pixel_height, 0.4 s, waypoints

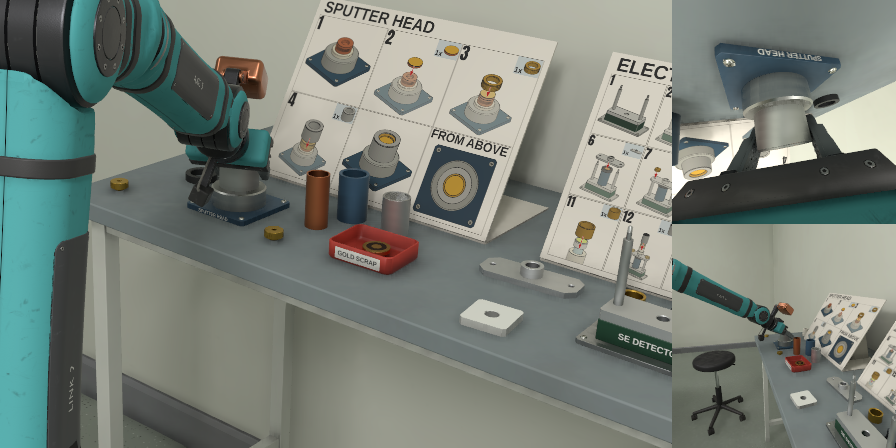R -110 545 1554, 13 60 79, -99 0 16, 57. Camera 600, 2 37 93, 100 -5 0

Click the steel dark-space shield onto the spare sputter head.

R241177041499500500490
